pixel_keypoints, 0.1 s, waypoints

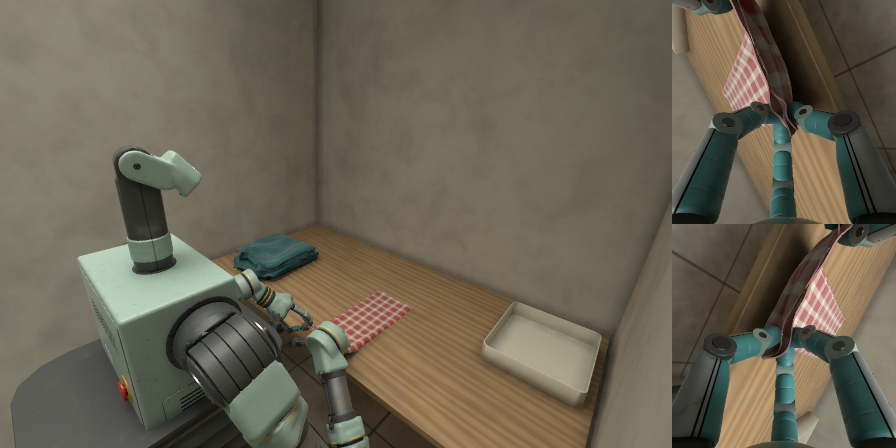R -5 353 925, 7 36 93, 53 -80 27, 1, tips 0 -11 146, 6 4 145, -5 4 144. L -93 320 1008, 73 59 35, -53 81 -28, 2, tips 0 10 146, 7 -5 146, -7 -6 145. Base. Camera 1531, 2 -93 -36

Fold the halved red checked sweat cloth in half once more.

R499653500497667493499663492t500508496i491495495m508494494 L445600499469638493472633492t500491496i490507493m508506495 B500500500
